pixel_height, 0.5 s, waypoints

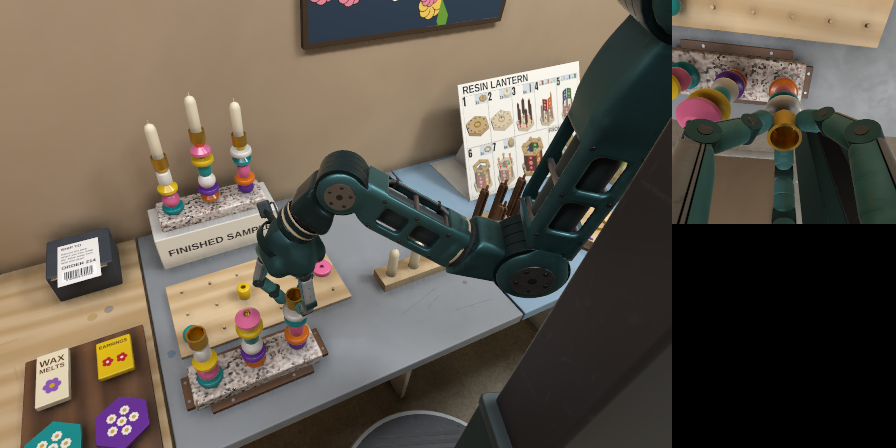R -50 561 430, 1 100 0, 100 -1 2, 25, tips 0 -20 152, 18 10 152, -18 11 152. Base. Camera 730, 2 68 73, 100 -3 0

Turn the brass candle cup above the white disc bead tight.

R294295171500439500507t500497499i503502500m497502500 B500500500
